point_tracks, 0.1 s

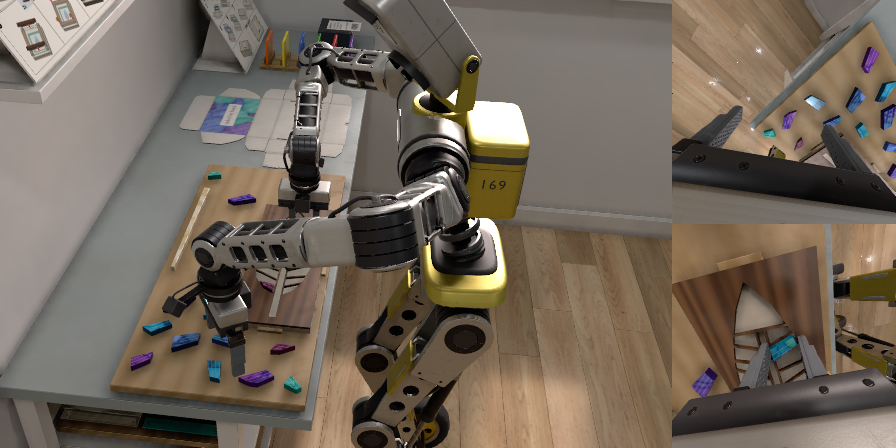R -72 11 1724, -3 80 60, 100 8 -6, 39. L -185 201 1263, -3 80 60, -45 -54 71, 110. Base. Camera 1097, 3 -80 -60
0: (303.6, 184.3, 1.652)
1: (290.6, 227.0, 1.726)
2: (316.1, 229.1, 1.722)
10: (220.0, 289.4, 1.191)
11: (211.3, 318.6, 1.309)
12: (238.2, 369.8, 1.217)
base: (0.000, 0.000, 0.000)

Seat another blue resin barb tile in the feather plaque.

0: (303.6, 182.0, 1.649)
1: (290.5, 224.9, 1.722)
2: (316.2, 227.0, 1.719)
10: (219.9, 289.3, 1.192)
11: (211.3, 318.6, 1.309)
12: (238.1, 369.7, 1.217)
